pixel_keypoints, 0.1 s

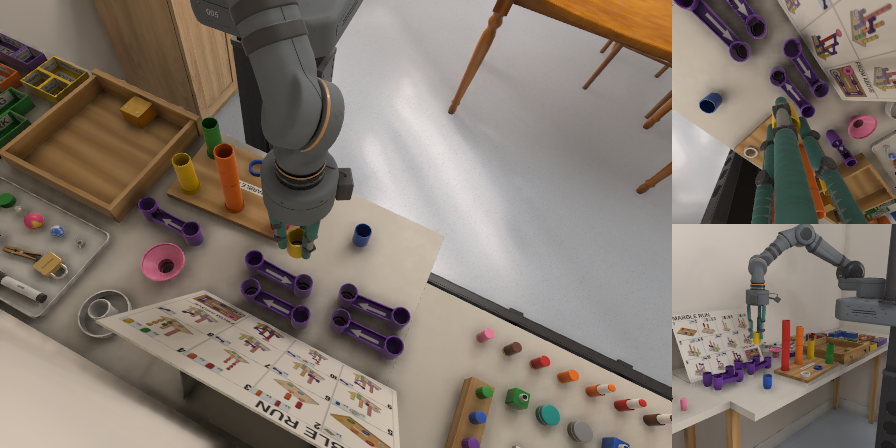R -65 29 679, -10 49 86, -39 78 -49, 34. Base. Camera 791, 11 -48 -87

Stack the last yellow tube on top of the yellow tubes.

R426453505437494502423528506 B500500500
